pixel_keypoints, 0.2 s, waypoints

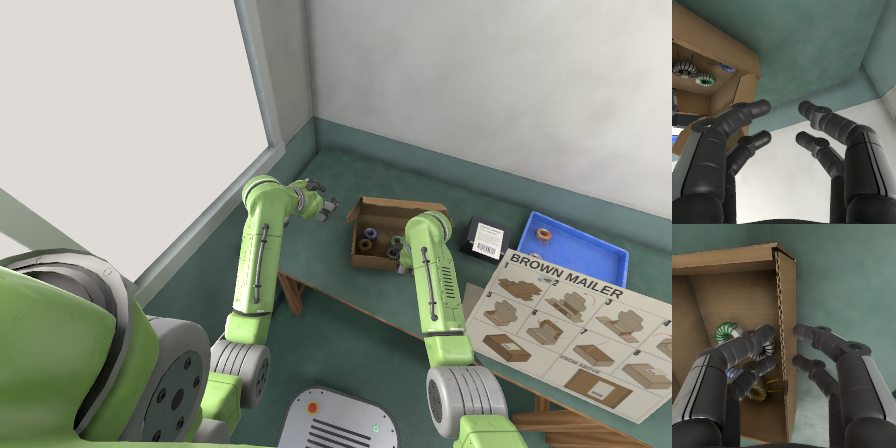R 207 112 832, 4 38 92, -14 92 -37, 17, tips 18 -16 147, 18 17 147, -18 16 147, -18 -17 147. L -34 -67 760, 39 -9 92, -67 -71 22, 26, tips 18 21 147, 18 -21 146, -18 -21 147, -18 21 146. Base. Camera 1578, 0 -59 -81

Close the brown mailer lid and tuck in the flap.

R569533504561544501561558505t500505500i500495500m500494500r500505500 L465464498480452500493473498t500500500i500500500m500499500r500500500 B500500500
